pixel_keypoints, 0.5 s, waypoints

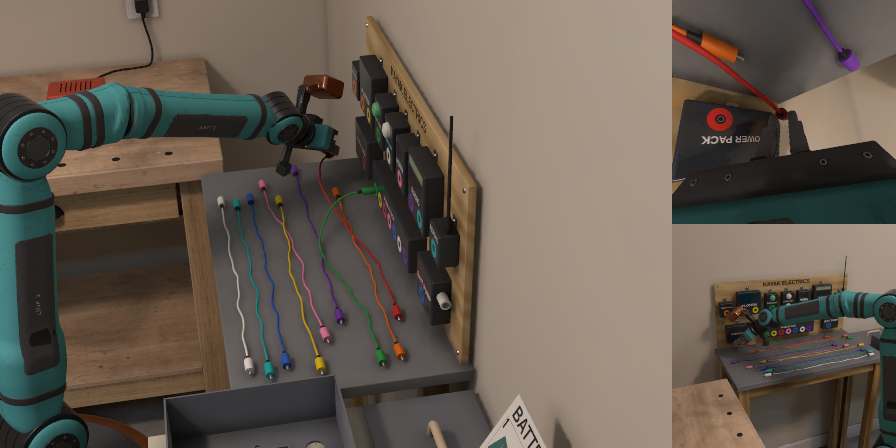R -13 -162 2206, 46 21 86, -86 -13 49, 13. Camera 1088, -3 -85 -52

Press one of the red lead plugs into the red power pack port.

R450358497494394481490389481
